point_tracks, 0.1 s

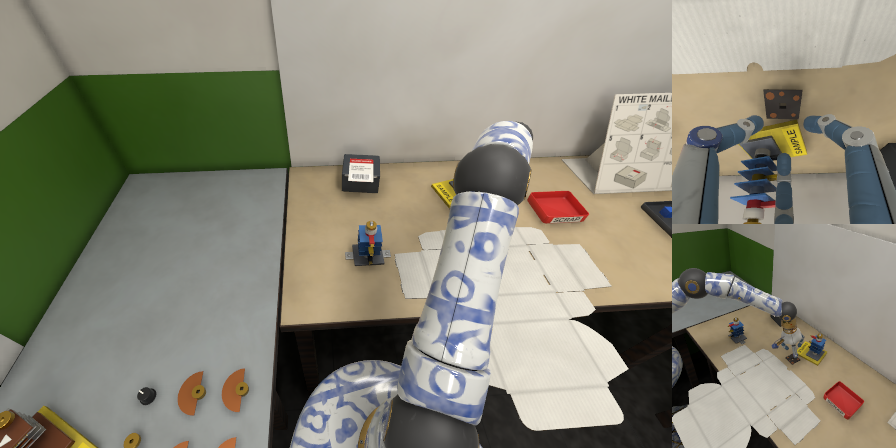R 379 -72 908, -2 44 90, -88 -44 20, 52, tips 0 -35 147, 29 17 147, -29 17 147. Base. Head -15 47. Camera 691, 0 -68 -73
0: (485.1, 173.7, 0.800)
1: (478.8, 203.2, 0.901)
2: (454.7, 192.6, 0.915)
3: (0.000, -0.035, 0.147)
4: (0.029, 0.017, 0.147)
5: (-0.029, 0.017, 0.147)
base: (0.000, 0.000, 0.000)
head: (-0.258, 0.822)

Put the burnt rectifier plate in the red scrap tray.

0: (482.4, 176.1, 0.815)
1: (478.7, 205.8, 0.914)
2: (450.7, 193.4, 0.931)
3: (0.000, -0.041, 0.147)
4: (0.036, 0.020, 0.147)
5: (-0.036, 0.020, 0.147)
